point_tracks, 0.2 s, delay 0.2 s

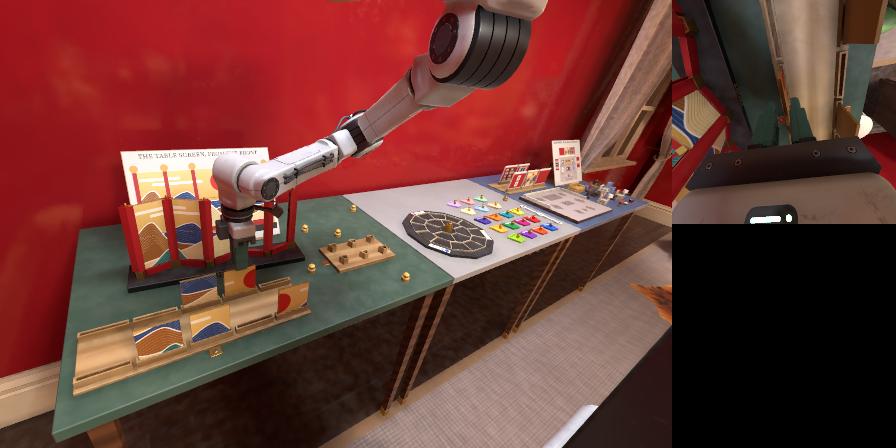R -233 90 743, -13 87 48, 53 47 -71, 20. Base. Camera 570, 13 -87 -47
0: (237.0, 216.6, 0.686)
1: (235.7, 255.9, 0.757)
2: (240.8, 265.1, 0.729)
base: (0.000, 0.000, 0.000)

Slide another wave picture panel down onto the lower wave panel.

0: (237.2, 227.4, 0.699)
1: (235.9, 265.1, 0.770)
2: (240.9, 274.5, 0.742)
